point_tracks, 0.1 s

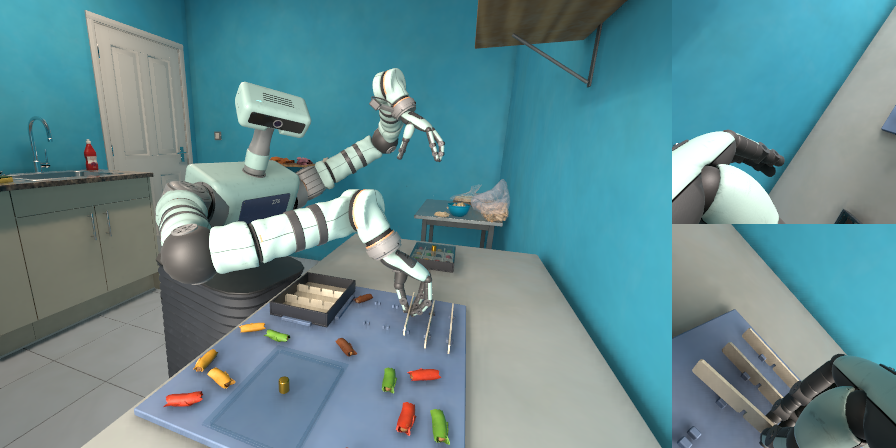R 137 155 604, -2 97 24, 93 10 -35, 0, tips 13 33 104, 18 44 106, 4 46 105. L 209 -171 829, -2 97 24, -82 -15 55, 81, tips 13 10 103, 18 -89 104, 3 -90 105. Camera 329, 2 -97 -24
0: (414.3, 244.7, 0.575)
1: (403.8, 305.6, 0.608)
2: (414.8, 307.7, 0.601)
3: (0.013, 0.033, 0.104)
4: (0.018, 0.044, 0.106)
5: (0.004, 0.046, 0.105)
10: (421.1, 105.7, 0.801)
11: (398.9, 154.9, 0.857)
12: (437.1, 156.4, 0.802)
13: (0.013, 0.010, 0.103)
14: (0.018, -0.089, 0.104)
15: (0.003, -0.090, 0.105)

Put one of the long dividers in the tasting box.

0: (399.9, 231.2, 0.580)
1: (390.5, 292.6, 0.612)
2: (401.2, 294.5, 0.605)
3: (0.013, 0.038, 0.103)
4: (0.017, 0.040, 0.104)
5: (0.004, 0.045, 0.104)
10: (421.0, 105.6, 0.801)
11: (398.8, 154.9, 0.857)
12: (437.0, 156.3, 0.802)
